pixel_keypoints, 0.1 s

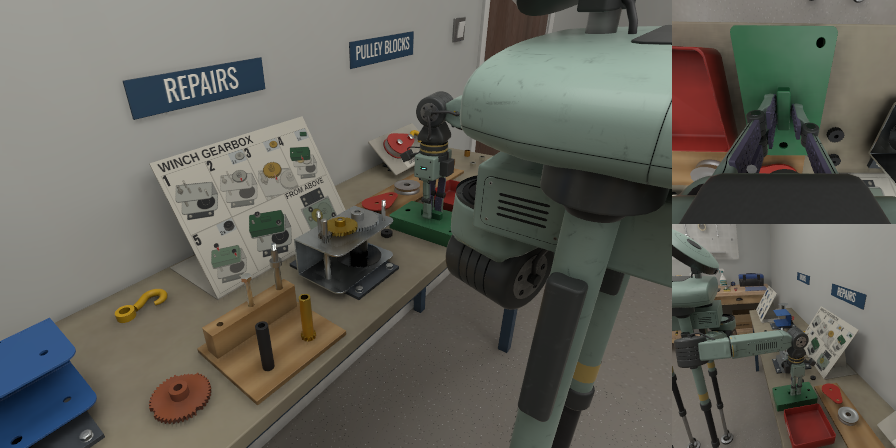R 235 -36 1066, 6 88 46, -66 38 -65, 21. Base. Camera 536, -5 -88 -47

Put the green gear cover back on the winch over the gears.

R595408500596473496590480504
